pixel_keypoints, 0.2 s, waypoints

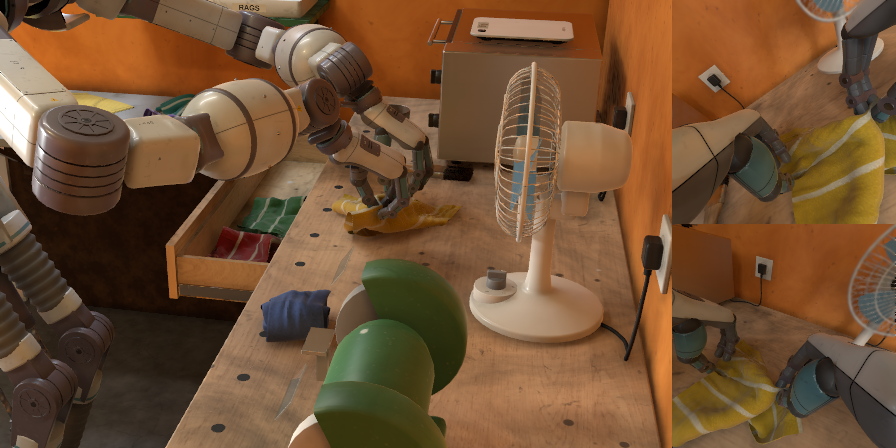R 76 -34 1723, 2 73 68, 99 7 -11, 0, tips 21 51 152, 30 69 154, 6 68 153. L 125 -73 1877, 0 92 40, -97 -9 22, 18, tips 21 -39 153, 30 -77 155, 6 -77 154. Base. Camera 1614, 1 -91 -42

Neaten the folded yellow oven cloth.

R541393500534470500547471500t502509497i499492497m500499499 L564362502551448502573450501t500502500i500497500m500498500 B500500500
